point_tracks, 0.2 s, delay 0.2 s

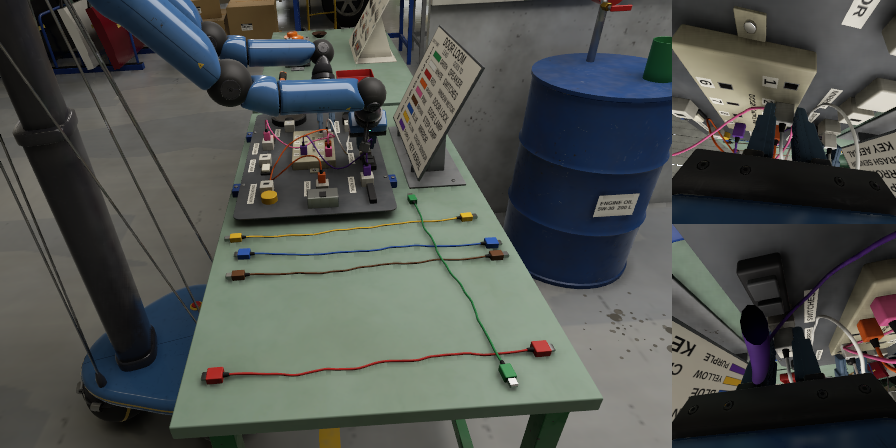R 81 -223 1312, 1 34 94, -100 7 -1, 23. L -27 -284 1404, 7 100 -2, 100 -7 2, 23. Base. Camera 634, -4 -82 -56
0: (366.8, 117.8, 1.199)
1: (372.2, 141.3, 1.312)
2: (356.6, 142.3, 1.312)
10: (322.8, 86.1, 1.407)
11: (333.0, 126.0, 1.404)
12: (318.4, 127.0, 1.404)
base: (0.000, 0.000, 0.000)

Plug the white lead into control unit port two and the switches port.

0: (366.6, 116.6, 1.198)
1: (367.7, 140.8, 1.310)
2: (360.5, 141.3, 1.310)
10: (322.9, 85.3, 1.404)
11: (328.9, 125.6, 1.403)
12: (322.1, 126.0, 1.403)
